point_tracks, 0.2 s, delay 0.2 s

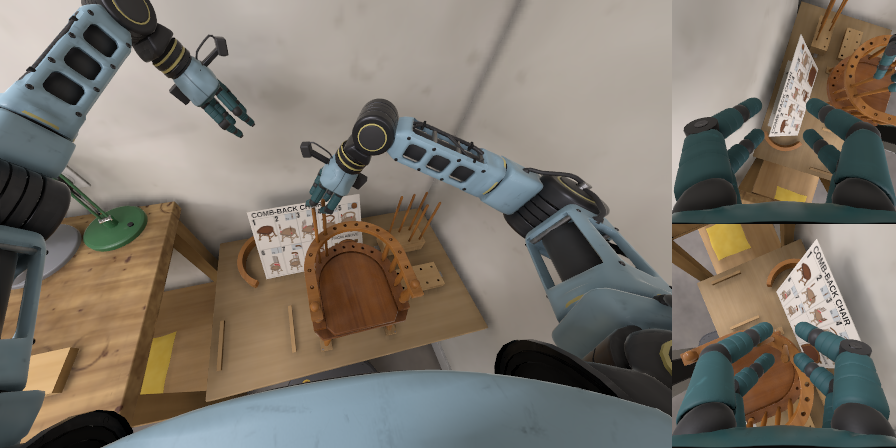R -41 -57 527, -47 44 76, 17 -80 58, 20, tips 19 -18 131, 19 19 131, -19 18 131, -19 -18 131. L -222 -238 514, 42 32 85, 49 71 -51, 42, tips 18 29 131, 19 -29 131, -19 -29 131, -19 29 131. Base. Head -8 54. Camera 896, 0 -58 -81
0: (343.4, 166.3, 0.436)
1: (315.8, 205.2, 0.516)
2: (319.6, 192.6, 0.539)
3: (0.019, -0.018, 0.131)
4: (0.019, 0.019, 0.131)
5: (-0.019, 0.018, 0.131)
6: (-0.019, -0.018, 0.131)
10: (187.2, 72.5, 0.412)
11: (242.2, 125.7, 0.498)
12: (234.8, 112.9, 0.530)
13: (0.018, 0.029, 0.131)
14: (0.019, -0.029, 0.131)
15: (-0.019, -0.029, 0.131)
16: (-0.019, 0.029, 0.131)
base: (0.000, 0.000, 0.000)
head: (-0.139, 0.948)

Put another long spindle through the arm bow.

0: (352.9, 151.2, 0.415)
1: (322.5, 193.0, 0.496)
2: (326.9, 180.8, 0.519)
4: (0.019, 0.018, 0.131)
10: (187.2, 72.6, 0.412)
11: (242.2, 125.7, 0.498)
12: (234.8, 112.9, 0.530)
13: (0.018, 0.030, 0.131)
14: (0.019, -0.030, 0.131)
15: (-0.019, -0.030, 0.131)
